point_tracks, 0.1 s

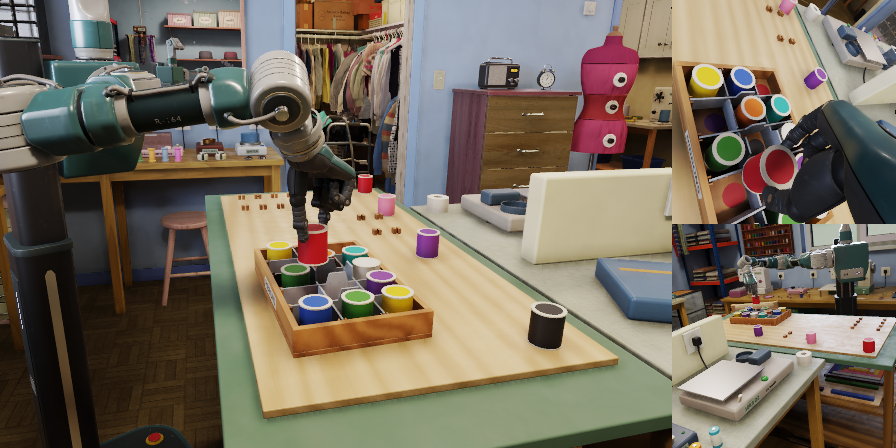R -33 5 741, -2 96 29, 46 -25 85, 25, tips 15 19 124, 15 74 125, 6 45 62, -10 43 56, -22 41 51. Base. Camera 369, 1 -96 -29
0: (312.9, 143.7, 0.706)
1: (304.4, 230.6, 0.722)
2: (320.0, 222.6, 0.760)
3: (0.015, 0.019, 0.124)
4: (0.015, 0.074, 0.125)
5: (0.006, 0.045, 0.062)
6: (-0.010, 0.043, 0.056)
7: (-0.022, 0.041, 0.051)
base: (0.000, 0.000, 0.000)

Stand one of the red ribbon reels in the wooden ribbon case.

0: (304.6, 153.1, 0.690)
1: (299.1, 240.2, 0.712)
2: (309.8, 234.4, 0.738)
3: (0.016, 0.040, 0.120)
4: (0.017, 0.054, 0.120)
5: (0.007, 0.044, 0.063)
6: (-0.010, 0.042, 0.056)
7: (-0.021, 0.041, 0.052)
